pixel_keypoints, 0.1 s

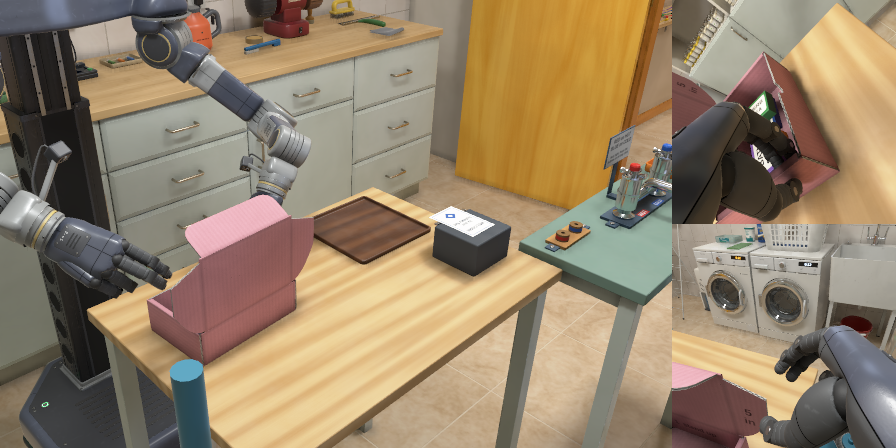R -269 70 958, 52 48 71, 73 17 -66, 44, tips 15 17 124, 23 76 125, 6 77 125, -10 40 66, -22 39 60. L -164 76 1282, 6 95 31, 67 -27 69, 11, tips 15 -31 124, 25 -57 125, 6 -57 125, -10 -43 56, -22 -42 51. Base. Camera 741, 1 -88 -48

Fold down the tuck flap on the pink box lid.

R248513500300563501327579498t500500500r500500500l500500500 L408468500426549508402565492t500516501i500481500m500482501r500502506l501502505 B500500500
